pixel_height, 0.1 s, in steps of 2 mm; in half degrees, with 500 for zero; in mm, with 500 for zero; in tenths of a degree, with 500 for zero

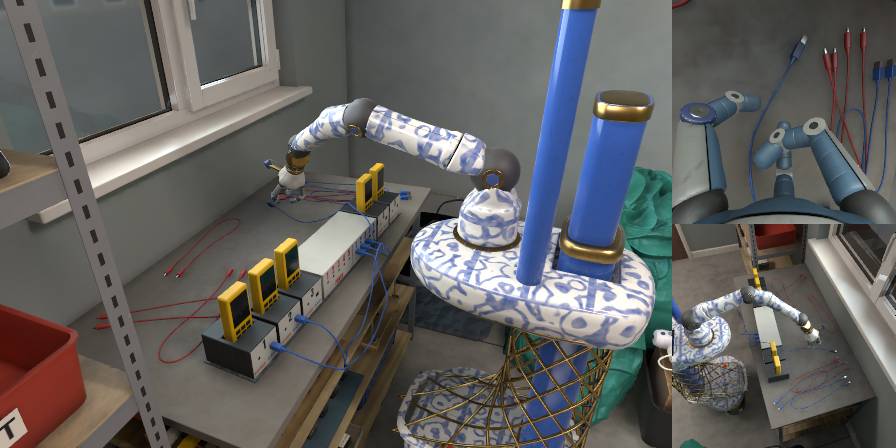R -194 674 1483, -27 87 42, 76 -8 65, 35, tips 0 -37 141, -18 -10 95, -16 10 146. Base. Camera 1501, -2 47 88, 100 4 0

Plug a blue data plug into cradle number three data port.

R286197413500500500501t500500501i500500500m500500500 B525484500
